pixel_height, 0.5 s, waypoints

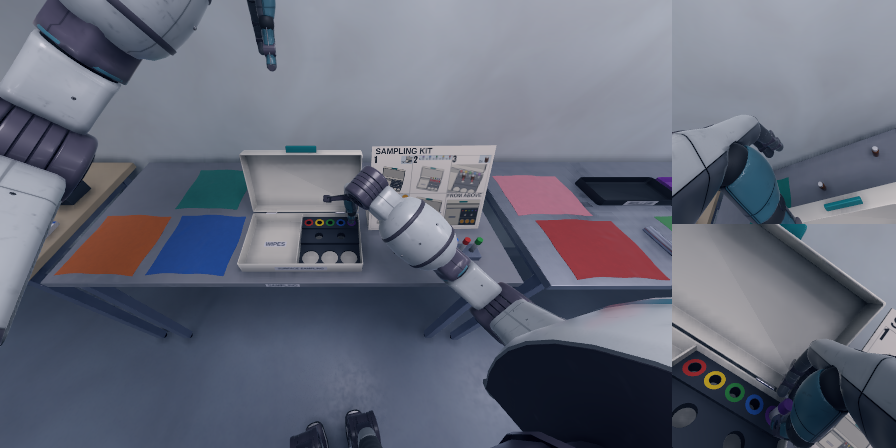R 53 588 541, 0 100 1, 0 -1 100, 28, tips 22 35 153, 30 82 155, 6 84 155. L -155 143 637, 0 100 -1, 24 -1 -97, 119, tips 22 14 152, 30 -130 154, 6 -130 154. Base. Head -14 50. Camera 673, 0 77 64, 100 0 0

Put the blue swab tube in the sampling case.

R350210102499500500499t500500500i500500500m500498500 L268052530 E500500
